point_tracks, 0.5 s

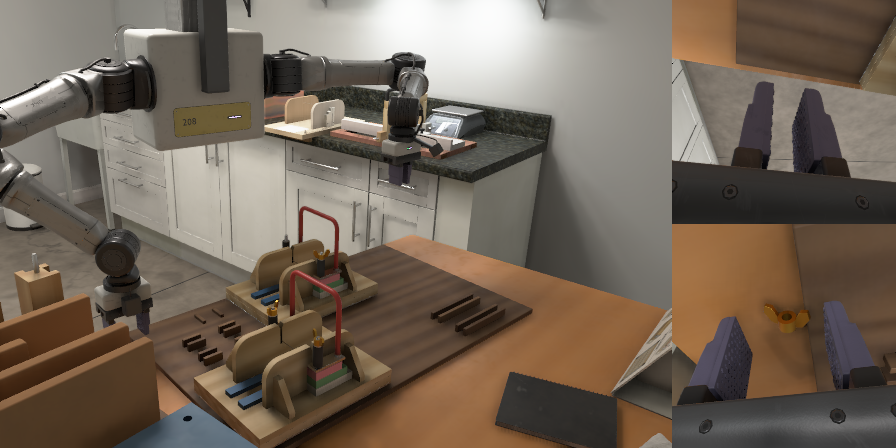R -420 216 1219, -3 93 36, 76 -21 62, 54. L 164 -117 1560, -2 93 36, -75 23 -63, 18. Base. Camera 698, 3 -93 -36
0: (120.5, 276.3, 1.176)
1: (108.4, 336.1, 1.196)
2: (143.9, 324.2, 1.242)
10: (401.4, 131.9, 1.517)
11: (393.5, 179.1, 1.548)
12: (403.4, 176.5, 1.572)
base: (0.000, 0.000, 0.000)

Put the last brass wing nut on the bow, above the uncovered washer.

0: (119.8, 281.4, 1.178)
1: (107.8, 341.0, 1.198)
2: (143.1, 328.9, 1.244)
